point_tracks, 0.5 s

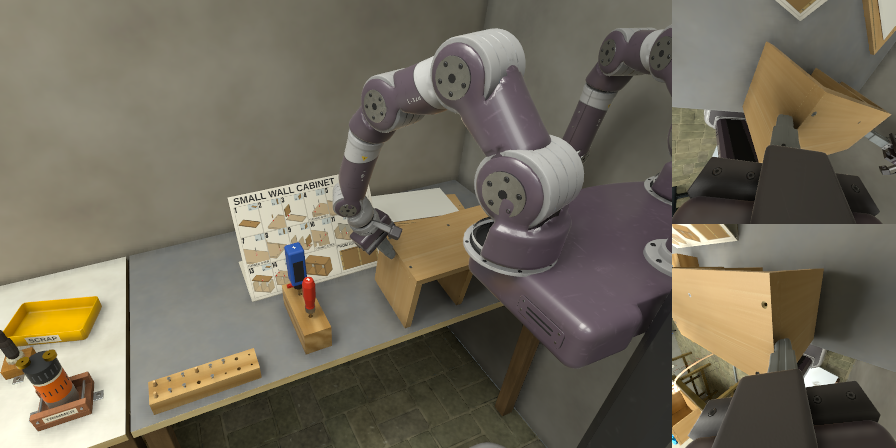R 497 -5 1152, -48 80 35, 67 8 73, 0. L 133 71 1053, 48 56 67, 67 -73 13, 0. Base. Camera 1659, -2 -82 -57
0: (544.5, 184.7, 1.110)
1: (514.6, 220.9, 1.145)
2: (517.2, 221.5, 1.159)
10: (367.3, 224.6, 0.973)
11: (390.6, 248.5, 1.054)
12: (385.4, 254.3, 1.052)
base: (0.000, 0.000, 0.000)

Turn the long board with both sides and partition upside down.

0: (532.5, 184.7, 1.146)
1: (501.3, 217.8, 1.185)
2: (503.6, 218.2, 1.200)
10: (361.5, 222.2, 1.009)
11: (383.8, 242.4, 1.096)
12: (378.7, 248.1, 1.095)
